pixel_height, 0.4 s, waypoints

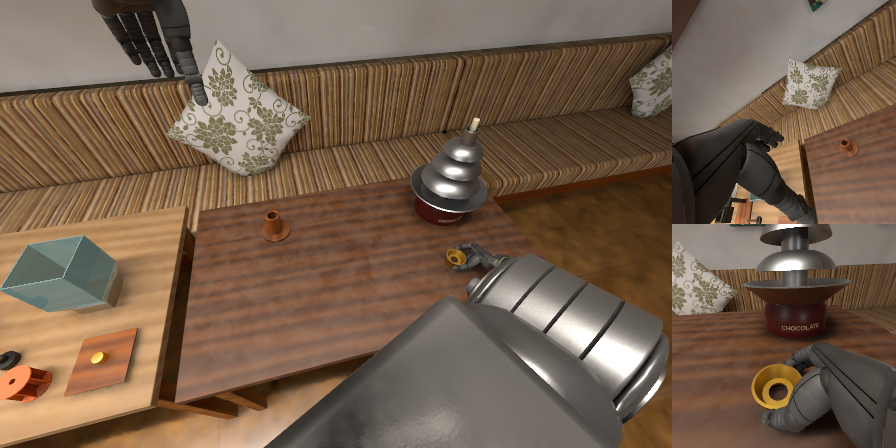R 377 708 439, -66 74 14, 20 0 98, 41, tips 13 11 104, 20 65 105, 5 65 105, -8 34 52, -17 33 47. L -170 124 316, 0 100 0, 58 0 -81, 81, tips 13 10 103, 18 -89 104, 3 -90 105, -11 -90 102, -24 -88 86. Camera 728, 0 77 64, 100 0 0

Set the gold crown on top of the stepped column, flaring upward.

R459251055500502500486t501518497i499490499m500491498r500500498l500500497 L185079603500500500500
